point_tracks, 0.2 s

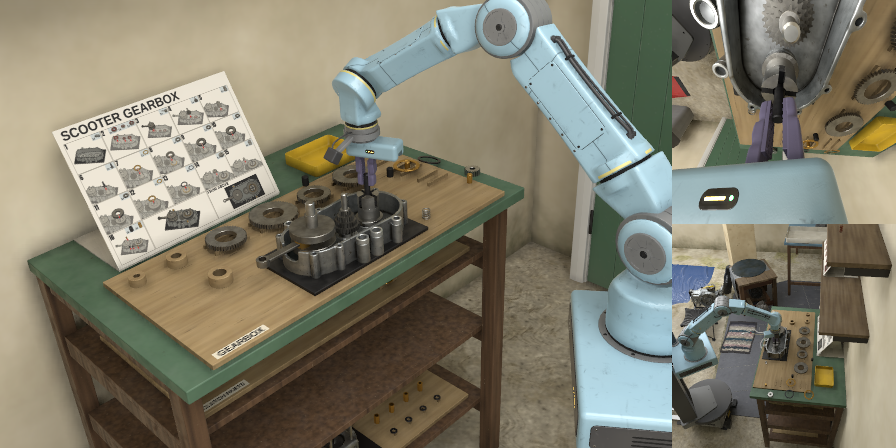R 56 -91 1582, 7 87 50, -90 -16 40, 11. Camera 847, -8 -86 -50
0: (360.2, 120.3, 1.522)
1: (370.5, 177.9, 1.576)
2: (356.4, 175.8, 1.588)

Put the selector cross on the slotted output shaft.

0: (360.4, 122.8, 1.525)
1: (369.7, 180.0, 1.579)
2: (357.5, 178.2, 1.590)
